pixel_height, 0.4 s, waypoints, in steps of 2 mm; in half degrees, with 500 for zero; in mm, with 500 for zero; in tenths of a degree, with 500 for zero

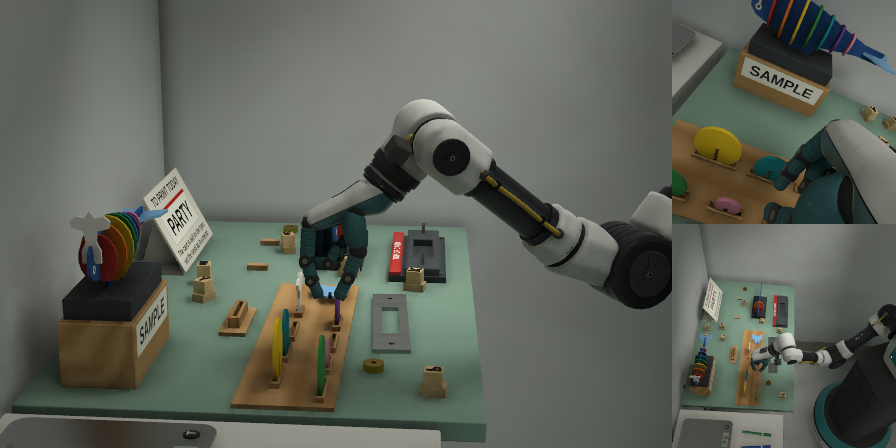R -7 432 1293, -7 97 -23, -98 -2 21, 4, tips 15 33 125, 16 60 126, 6 44 74, -10 41 66, -21 39 59. Base. Camera 1326, 0 26 96, 100 0 0

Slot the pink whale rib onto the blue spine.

R326308438500487500501t501499500i500500500m500500499r500500499l500500500 B500500500
